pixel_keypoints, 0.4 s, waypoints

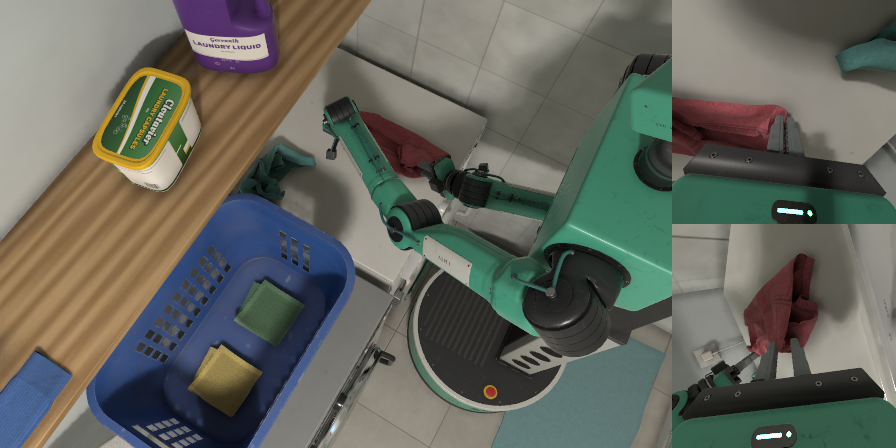R 249 -156 1505, -48 -35 80, 41 72 56, 20. L 29 -239 1556, 8 19 98, -86 -48 16, 3. Base. Camera 1403, -2 -36 -93

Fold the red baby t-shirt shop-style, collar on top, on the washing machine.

R616428480587403485593424486 L506354500506375500511379500 B500500500
